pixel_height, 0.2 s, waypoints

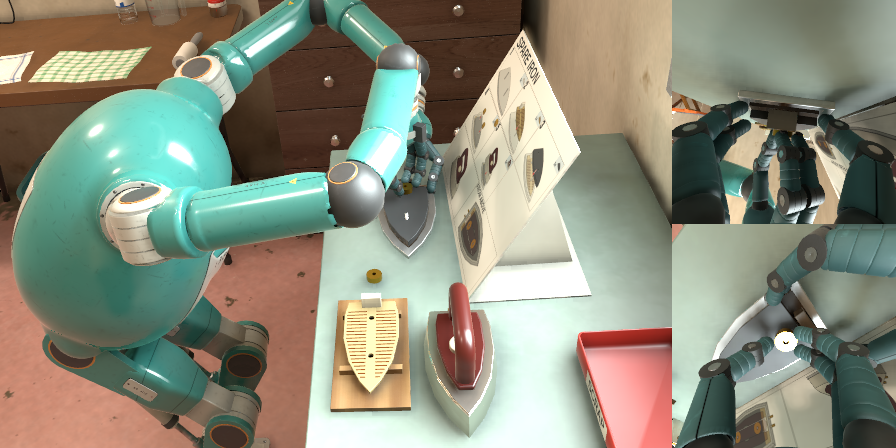R 52 785 1181, 0 100 0, 59 0 80, 21, tips 0 -20 145, 12 18 146, -12 19 146. L 55 807 1212, -13 61 -78, 99 9 -9, 76, tips 0 47 146, 12 -47 147, -12 -46 146. Base. Camera 830, -6 59 81, 100 9 0

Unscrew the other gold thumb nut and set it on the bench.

R404181049500539500502t500500500i500504502m500500500 L404186016501500500485t500476497i500541491m500500500
